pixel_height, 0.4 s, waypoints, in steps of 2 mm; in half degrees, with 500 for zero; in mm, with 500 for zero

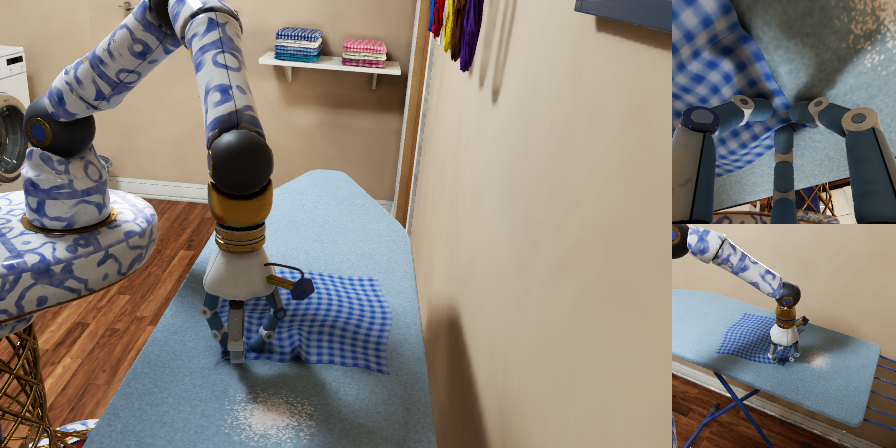R -92 466 666, 1 100 0, -85 0 -53, 17, tips 0 -20 143, 13 7 142, -13 7 142. Camera 1358, 3 39 92, 100 -7 0

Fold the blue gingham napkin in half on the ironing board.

R239346446500500500509t500481504i475486483m524486483
